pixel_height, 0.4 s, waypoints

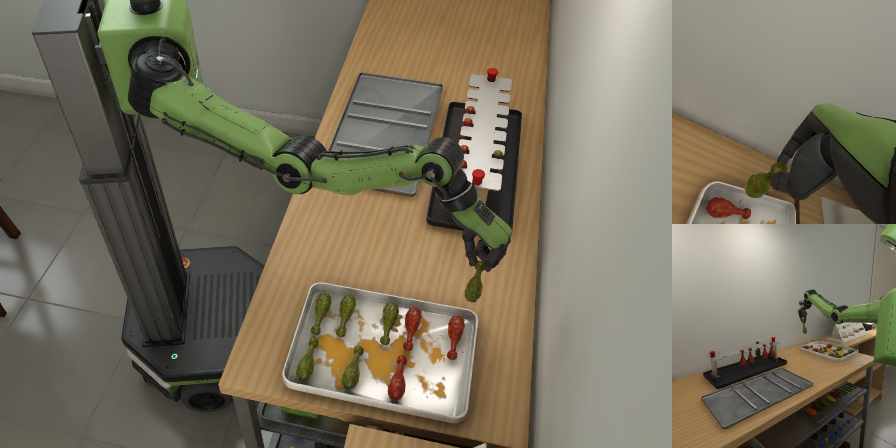R 258 976 781, -5 99 -16, 88 -3 -47, 5, tips 15 32 124, 16 58 125, 6 45 63, -10 43 56. Base. Camera 1200, -1 74 67, 100 1 0

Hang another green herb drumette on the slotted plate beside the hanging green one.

R496223261519504494495t504527489i505473487m500500500r500500500 B500500500
